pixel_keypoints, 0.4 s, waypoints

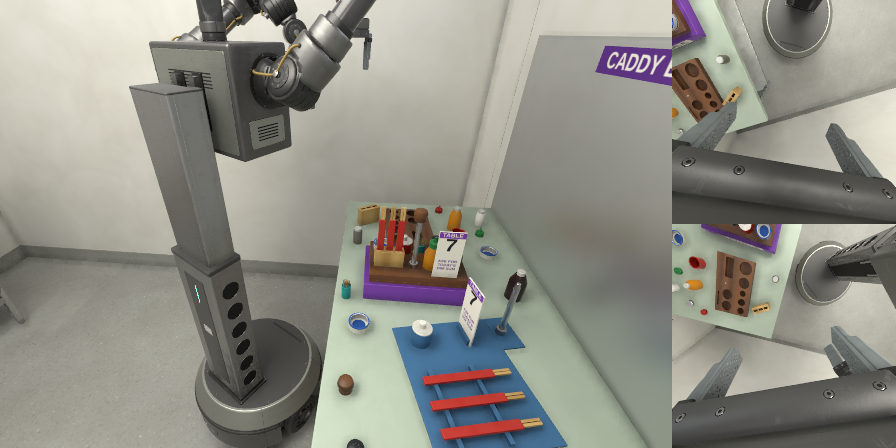R 35 -472 957, -1 86 51, -92 20 -34, 110. L -128 -415 1101, 0 86 51, -79 -31 52, 110. Base. Camera 1507, 0 -86 -51

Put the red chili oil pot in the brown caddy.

R512192500530262500491264499 L460261499 B613500498
